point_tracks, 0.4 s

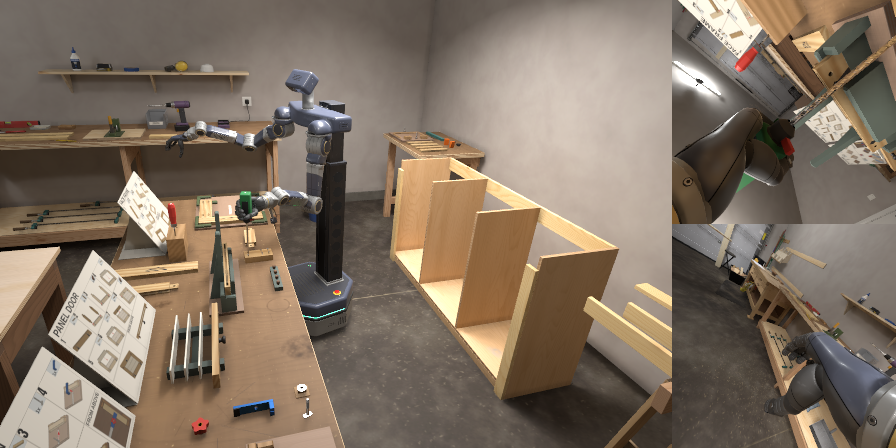R -973 -432 2495, -40 82 41, -88 -47 7, 76, tips 15 1 125, 21 92 125, 4 92 126, -13 93 122, -27 91 108. L -375 -25 1675, -4 39 -92, 100 -2 -6, 0, tips 17 -36 119, 20 -50 123, 5 -43 120, -12 -48 119, -29 -60 109. Base. Camera 924, 3 -91 -42
0: (177.9, 132.9, 2.445)
1: (179.8, 154.7, 2.491)
2: (166.1, 147.4, 2.498)
3: (0.015, 0.001, 0.125)
4: (0.021, 0.092, 0.125)
5: (0.004, 0.092, 0.126)
6: (-0.013, 0.093, 0.122)
7: (-0.027, 0.091, 0.108)
10: (249.0, 206.1, 1.785)
11: (244.5, 216.6, 1.675)
12: (239.6, 216.7, 1.676)
13: (0.017, -0.036, 0.119)
14: (0.020, -0.050, 0.123)
15: (0.005, -0.043, 0.120)
16: (-0.012, -0.048, 0.119)
17: (-0.029, -0.060, 0.109)
base: (0.000, 0.000, 0.000)

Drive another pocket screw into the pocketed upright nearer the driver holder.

0: (177.9, 132.9, 2.445)
1: (179.8, 154.7, 2.492)
2: (166.1, 147.4, 2.498)
6: (-0.013, 0.092, 0.122)
7: (-0.028, 0.094, 0.108)
10: (248.3, 207.2, 1.785)
11: (243.8, 217.9, 1.674)
12: (238.9, 218.0, 1.676)
13: (0.016, -0.061, 0.109)
14: (0.020, -0.033, 0.115)
15: (0.005, -0.043, 0.119)
17: (-0.029, -0.057, 0.109)
